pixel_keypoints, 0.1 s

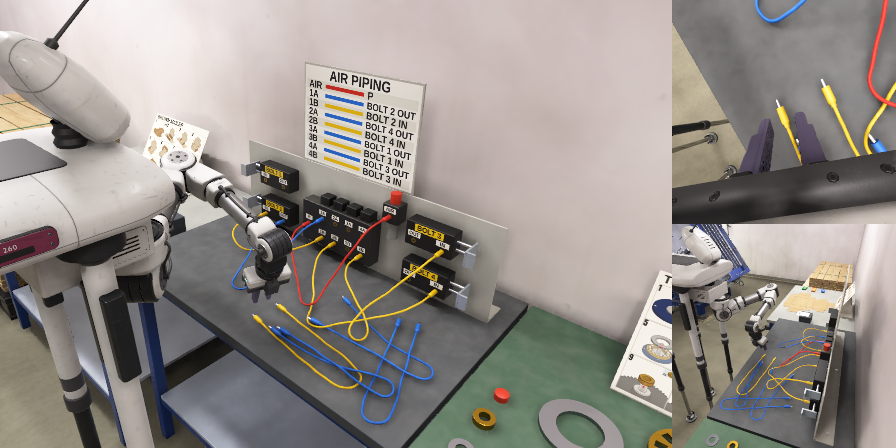R -196 190 1287, -25 63 73, 87 -19 46, 26. Base. Camera 1705, 4 -89 -46

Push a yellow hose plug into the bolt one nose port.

R431575504416616503432608503 B500500500
